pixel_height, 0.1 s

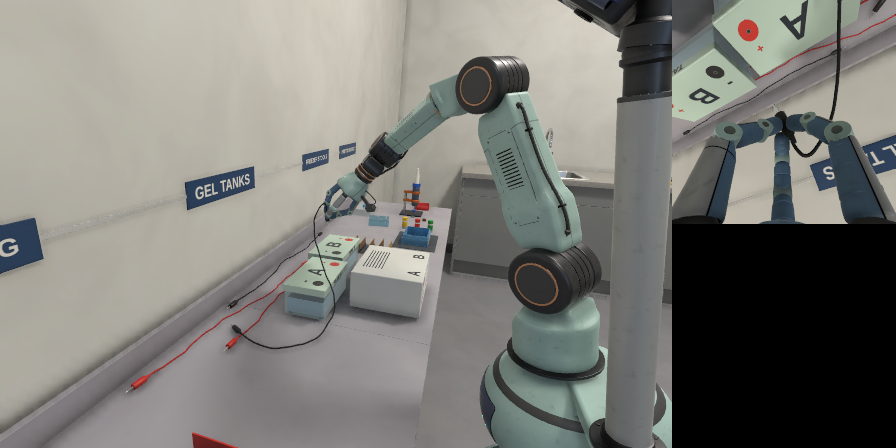R -12 289 1074, -60 78 19, -79 -54 -30, 9, tips 0 -11 144, 12 5 144, -13 4 144. Base. Camera 542, 1 29 96, 100 -3 0

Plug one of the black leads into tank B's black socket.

R333219222494513504491t500501500i485499492m513497493
